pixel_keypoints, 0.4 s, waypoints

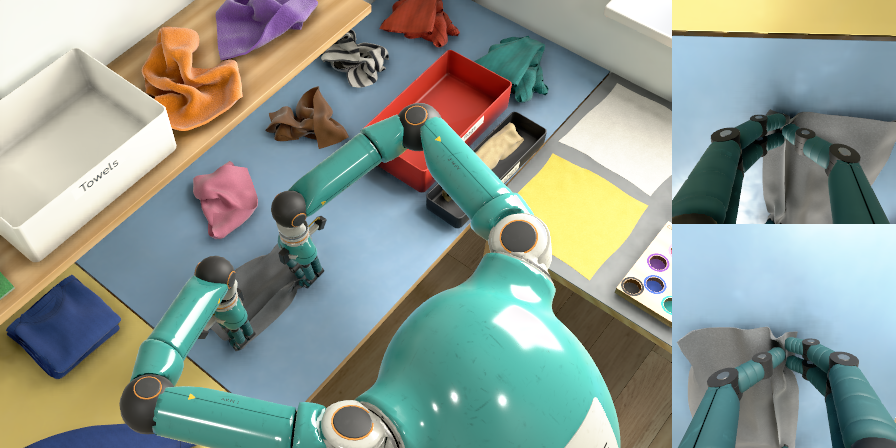R -72 110 1869, 7 59 80, 77 48 -43, 0, tips 0 -8 143, 12 8 145, -12 9 145. L -208 230 1792, 6 58 81, -74 -52 43, 0, tips 0 7 143, 12 -6 144, -12 -6 144. Base. Camera 1614, -4 -57 -82

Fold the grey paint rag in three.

R459521494461567494468574494t500505498i500495498m500495498 L389617493396657493402665494t500495498i500504499m500504499 B500500500
